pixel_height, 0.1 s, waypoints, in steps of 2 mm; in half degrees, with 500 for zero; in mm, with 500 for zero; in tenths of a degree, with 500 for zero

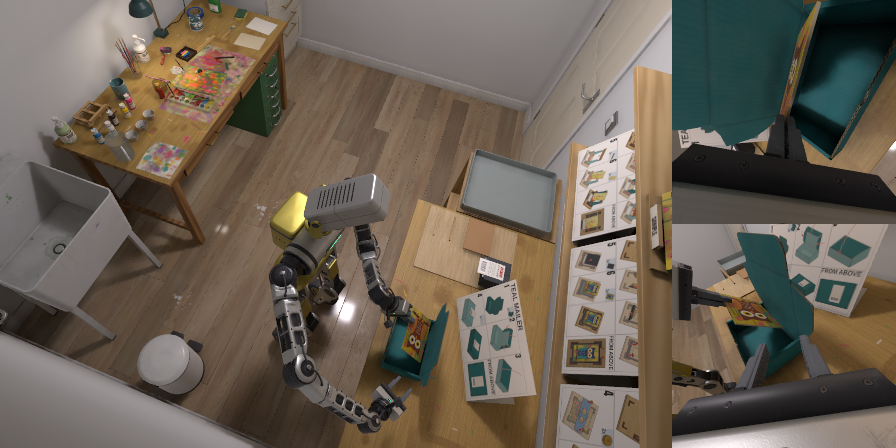R 324 1510 219, 67 45 59, 67 0 -75, 44. L 380 1536 463, 70 67 -26, -63 74 23, 2. Base. Camera 2499, 5 86 50, 100 -6 0

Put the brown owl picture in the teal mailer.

R402385494501501500500 L408324482500501502498 B500500500
